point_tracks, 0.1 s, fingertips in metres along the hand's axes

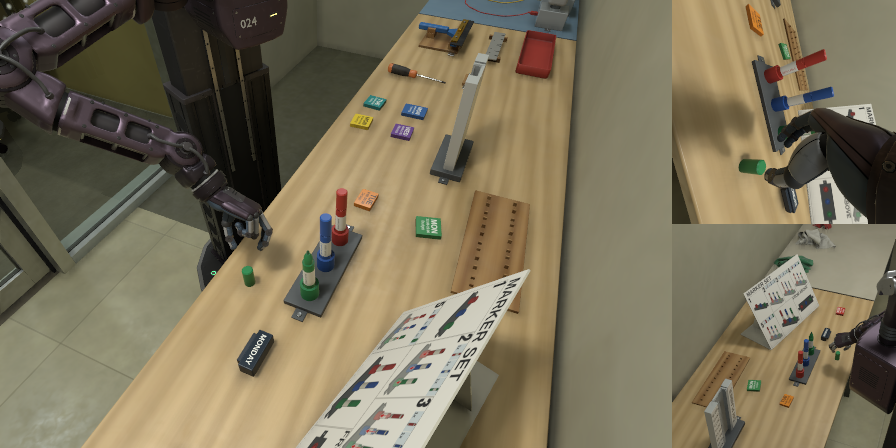R -169 37 796, 1 93 36, 100 -2 3, 38, tips 13 14 105, 20 64 105, 6 65 105, -8 34 55, -18 33 50. Base. Camera 695, 2 -69 -73
0: (240.4, 181.4, 0.752)
1: (230.8, 242.9, 0.795)
2: (261.5, 242.1, 0.797)
3 thumb: (0.013, 0.014, 0.105)
4 index: (0.020, 0.064, 0.105)
5 middle: (0.006, 0.065, 0.105)
6 ring: (-0.008, 0.034, 0.055)
7 little: (-0.018, 0.033, 0.050)
base: (0.000, 0.000, 0.000)

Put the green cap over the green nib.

0: (240.0, 182.1, 0.753)
1: (230.3, 243.4, 0.796)
2: (261.0, 242.7, 0.798)
3 thumb: (0.013, 0.013, 0.105)
4 index: (0.020, 0.065, 0.105)
7 little: (-0.017, 0.033, 0.050)
